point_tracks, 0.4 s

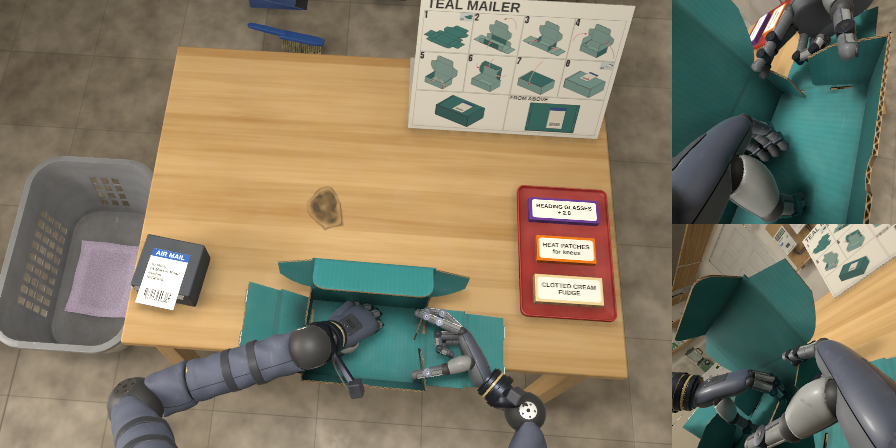R 157 225 1323, -99 -5 14, 9 -95 29, 96, tips 25 -10 124, 24 105 125, 7 106 125, -10 40 66, -22 39 59. L 44 226 1389, -1 36 93, -77 59 -24, 55, tips 15 -12 125, 21 -82 125, 4 -82 125, -12 -82 121, -27 -84 109. Base. Camera 2124, -1 -39 -92
0: (484.5, 348.8, 1.306)
1: (417.1, 375.1, 1.306)
2: (420.8, 312.9, 1.340)
3: (0.025, -0.010, 0.124)
4: (0.024, 0.105, 0.125)
5: (0.007, 0.106, 0.125)
6: (-0.010, 0.040, 0.066)
7: (-0.022, 0.039, 0.059)
10: (359.9, 324.1, 1.277)
11: (342.5, 350.4, 1.380)
12: (371.8, 326.2, 1.398)
13: (0.015, -0.012, 0.125)
14: (0.021, -0.082, 0.125)
15: (0.004, -0.082, 0.125)
16: (-0.012, -0.082, 0.121)
17: (-0.027, -0.084, 0.109)
base: (0.000, 0.000, 0.000)

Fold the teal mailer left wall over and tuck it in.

0: (484.3, 349.7, 1.311)
1: (417.2, 376.1, 1.312)
2: (420.8, 314.1, 1.346)
3: (0.004, -0.014, 0.121)
4: (0.024, 0.105, 0.124)
5: (0.005, 0.106, 0.125)
6: (-0.010, 0.041, 0.066)
7: (-0.021, 0.039, 0.059)
10: (358.5, 325.9, 1.289)
11: (345.1, 349.3, 1.394)
12: (368.3, 329.9, 1.408)
13: (0.019, -0.018, 0.125)
14: (0.021, -0.082, 0.126)
16: (-0.012, -0.082, 0.122)
17: (-0.027, -0.085, 0.109)
